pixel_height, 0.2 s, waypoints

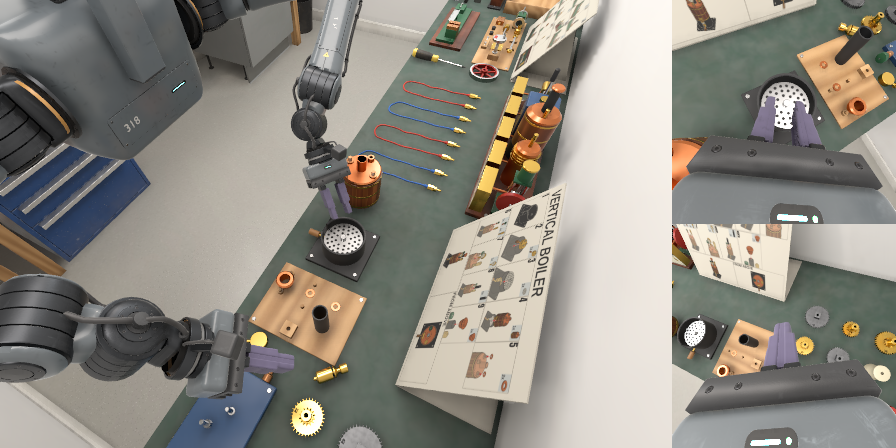R -89 520 119, 71 71 3, 6 -1 -100, 0. L -6 662 494, 31 71 -63, -90 0 -45, 26. Base. Camera 779, -2 82 57, 100 2 0

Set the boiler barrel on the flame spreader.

R281363258 L350174166504545500512 B500500500
